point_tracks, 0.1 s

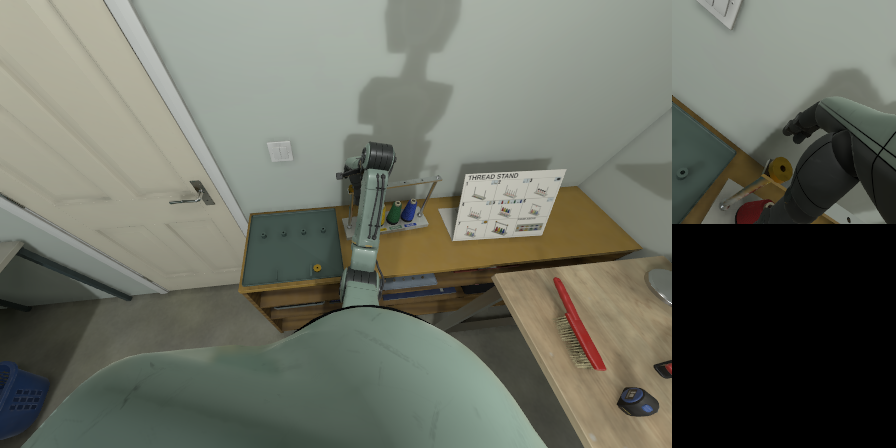R 63 -135 828, 0 57 82, -20 -81 56, 115, tips 20 -12 148, 31 126 149, 8 125 150, -13 48 79. Base. Head 24 54. Camera 865, 0 -59 -81
0: (354.4, 160.4, 0.729)
1: (356.5, 200.1, 0.790)
2: (347.8, 173.8, 0.866)
3: (0.020, -0.012, 0.148)
4: (0.031, 0.126, 0.149)
5: (0.008, 0.125, 0.150)
6: (-0.013, 0.048, 0.079)
base: (0.000, 0.000, 0.000)
head: (0.420, 0.937)

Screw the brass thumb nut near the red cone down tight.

0: (354.5, 160.2, 0.729)
1: (356.9, 199.4, 0.791)
2: (347.5, 174.1, 0.864)
3: (0.020, -0.008, 0.149)
4: (0.031, 0.119, 0.150)
5: (0.008, 0.120, 0.150)
